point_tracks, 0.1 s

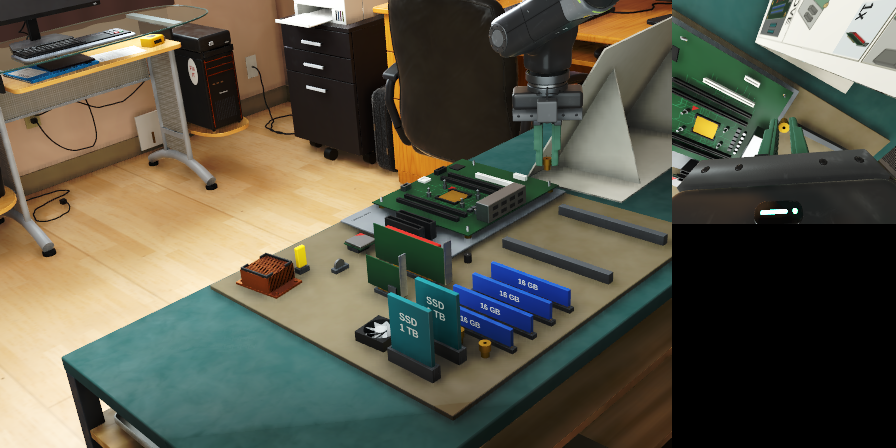R 358 -112 1500, 10 90 42, 97 1 -24, 14. Base. Camera 670, -10 -90 -43
0: (546.5, 88.2, 1.449)
1: (535.9, 156.8, 1.504)
2: (556.6, 156.5, 1.495)
base: (0.000, 0.000, 0.000)

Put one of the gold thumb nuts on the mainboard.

0: (548.7, 88.8, 1.471)
1: (542.4, 156.0, 1.526)
2: (554.3, 156.1, 1.520)
